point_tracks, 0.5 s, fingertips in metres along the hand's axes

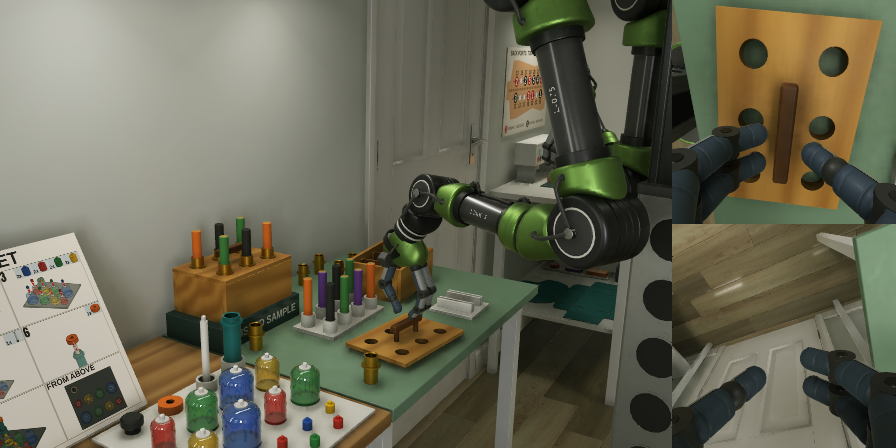R 555 -160 1719, -13 87 47, -77 21 -60, 25, tips 0 -22 145, 12 20 146, -12 21 147. L 136 160 1317, 5 98 21, -76 -11 65, 25, tips 0 21 145, 12 -20 146, -12 -20 147. Base. Camera 554, 0 -97 -25
0: (570.6, 113.5, 1.662)
1: (561.7, 157.5, 1.732)
2: (551.5, 160.3, 1.705)
3 thumb: (0.000, -0.022, 0.145)
4 index: (0.012, 0.020, 0.146)
5 middle: (-0.012, 0.021, 0.147)
10: (404.1, 246.0, 1.291)
11: (396.2, 304.5, 1.331)
12: (415.3, 308.8, 1.302)
13 thumb: (0.000, 0.021, 0.145)
14 index: (0.012, -0.020, 0.146)
15 middle: (-0.012, -0.020, 0.147)
base: (0.000, 0.000, 0.000)

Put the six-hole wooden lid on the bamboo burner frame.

0: (570.6, 113.5, 1.662)
1: (561.7, 157.6, 1.732)
2: (551.4, 160.3, 1.705)
10: (404.3, 258.5, 1.298)
11: (397.8, 316.9, 1.334)
12: (413.0, 320.5, 1.311)
13 thumb: (0.000, 0.017, 0.145)
14 index: (0.012, -0.015, 0.146)
15 middle: (-0.012, -0.015, 0.147)
